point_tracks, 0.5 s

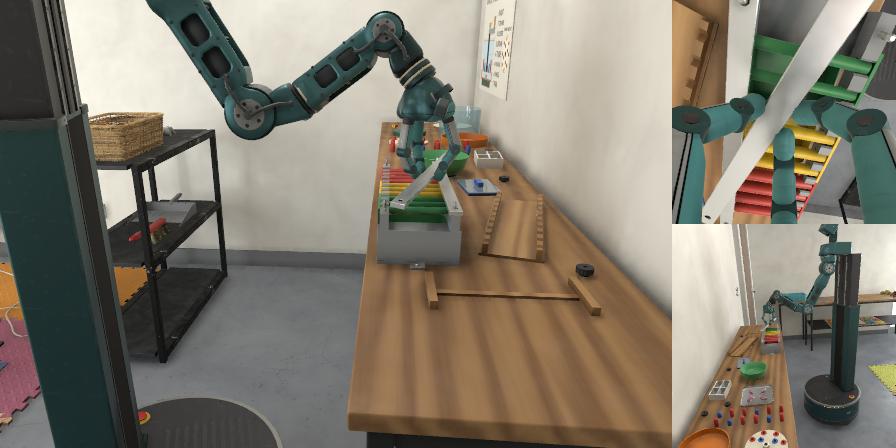R 157 -94 904, 3 95 32, -92 -10 39, 21, tips 0 -25 154, 14 8 150, -13 8 149. Base. Camera 355, -1 -94 -33
0: (424.5, 101.6, 0.866)
1: (434.4, 171.1, 0.896)
2: (411.7, 169.7, 0.912)
3: (0.000, -0.025, 0.154)
4: (0.014, 0.008, 0.150)
5: (-0.013, 0.008, 0.149)
base: (0.000, 0.000, 0.000)

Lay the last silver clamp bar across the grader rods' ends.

0: (381.4, 98.2, 0.956)
1: (391.3, 160.4, 0.993)
2: (377.8, 161.1, 0.997)
3: (0.000, -0.010, 0.148)
4: (0.006, 0.004, 0.147)
5: (-0.006, 0.004, 0.145)
base: (0.000, 0.000, -0.001)
